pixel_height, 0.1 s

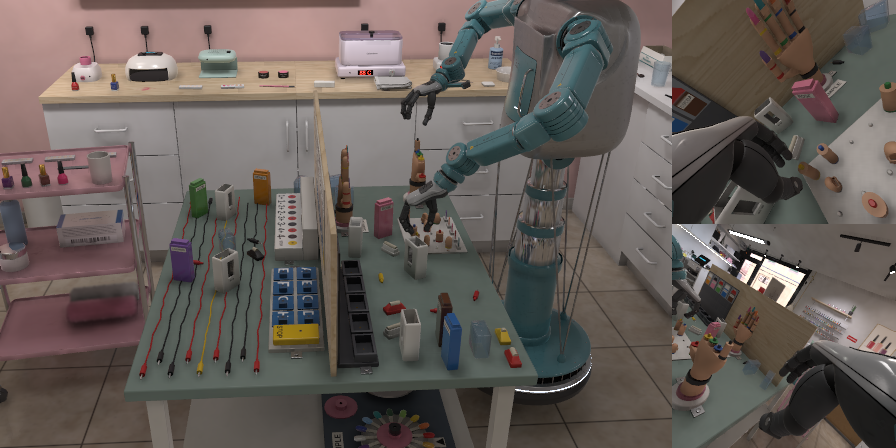R 263 714 2173, -26 89 -37, -82 -41 -40, 58, tips 15 10 124, 21 83 125, 4 83 125. L 221 843 1649, 2 100 -1, 100 -2 5, 27, tips 15 -26 124, 21 -68 126, 4 -67 125. Base. Camera 921, 0 45 89, 100 0 0

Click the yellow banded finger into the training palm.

R416117207500500500501t500500500i500500500m500499500 L417226076500499501501t500500500i500500500m501500500
